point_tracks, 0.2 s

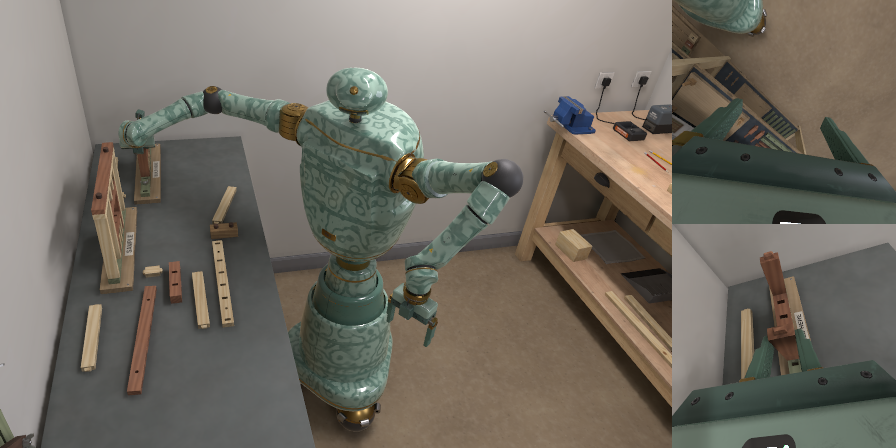R -702 -281 1993, -23 5 97, 97 -9 24, 31. L 193 280 1479, -7 80 60, 75 44 -49, 110. Base. Camera 2021, 7 -80 -60
0: (135.6, 138.1, 1.877)
1: (132.0, 145.2, 1.987)
2: (146.9, 144.5, 1.999)
10: (414.6, 295.7, 1.408)
11: (427.9, 341.4, 1.447)
12: (388.0, 315.6, 1.511)
base: (0.000, 0.000, 0.000)

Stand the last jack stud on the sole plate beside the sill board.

0: (135.5, 138.2, 1.877)
1: (130.0, 145.5, 1.986)
2: (148.8, 144.5, 2.001)
10: (414.5, 295.6, 1.408)
11: (427.8, 341.3, 1.447)
12: (388.0, 315.5, 1.511)
